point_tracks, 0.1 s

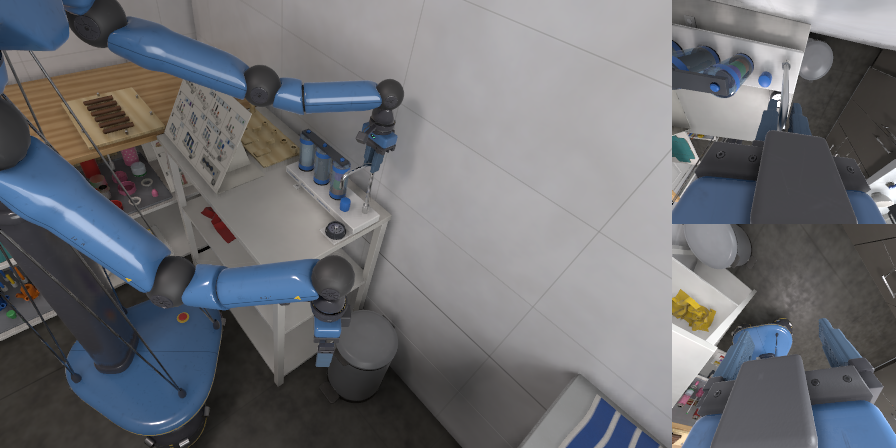R -29 245 838, -11 69 72, 4 73 -69, 94. L 105 -173 1149, -13 69 71, 63 61 -48, 20. Base. Camera 931, 11 -69 -72
0: (326.8, 307.8, 0.752)
1: (321.3, 313.9, 0.877)
2: (322.1, 363.3, 0.799)
10: (379.4, 128.9, 1.063)
11: (375.3, 167.9, 1.139)
12: (366.1, 160.5, 1.158)
base: (0.000, 0.000, 0.000)

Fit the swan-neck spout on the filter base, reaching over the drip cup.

0: (326.6, 307.7, 0.751)
1: (321.2, 313.8, 0.877)
2: (321.9, 363.3, 0.799)
10: (379.6, 127.8, 1.060)
11: (375.4, 166.9, 1.136)
12: (366.2, 159.5, 1.155)
